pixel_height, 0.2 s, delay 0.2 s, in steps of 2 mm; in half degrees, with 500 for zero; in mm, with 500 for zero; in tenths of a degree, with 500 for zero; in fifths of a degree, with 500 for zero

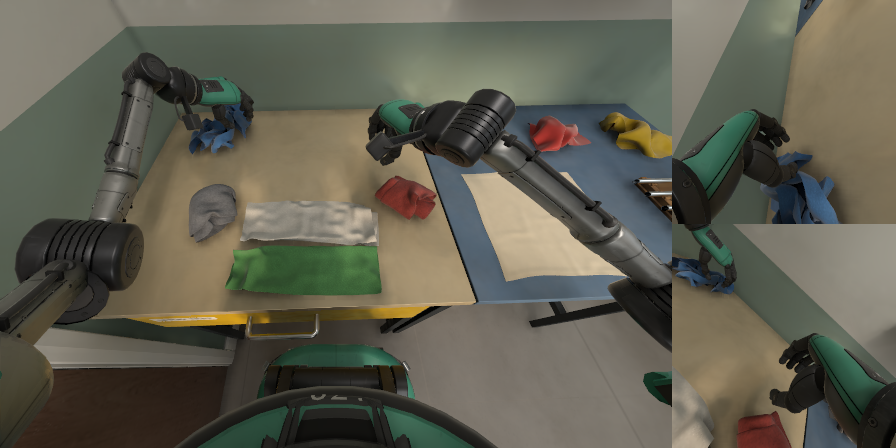R 90 305 376, -11 94 33, -28 -34 90, 42, tips 14 18 124, 21 75 125, 4 75 125, -13 76 122, -28 77 109. L -265 369 567, -8 92 39, -82 17 -55, 34, tips 15 -22 124, 21 -71 125, 4 -72 125, -13 -72 122, -27 -74 109. Base. Head 0 46. Camera 1208, 0 85 53, 100 0 0

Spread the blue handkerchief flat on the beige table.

R379147452500500500499t500500500m500500500r500499500l500500500 L242125408500500500499t500500500i500500500m500500500r500500500l500500500 B500500500
